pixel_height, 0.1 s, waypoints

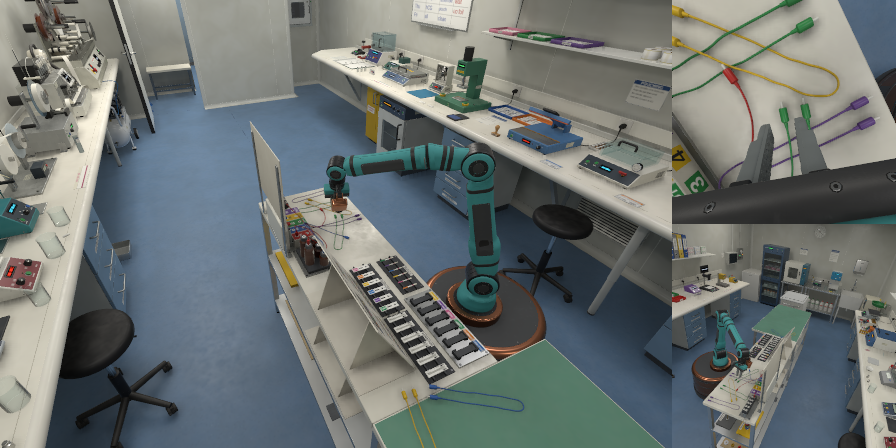R -5 905 1396, -3 97 22, 99 0 13, 24. Camera 981, 0 59 81, 100 1 0

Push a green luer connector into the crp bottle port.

R335206063499501500500
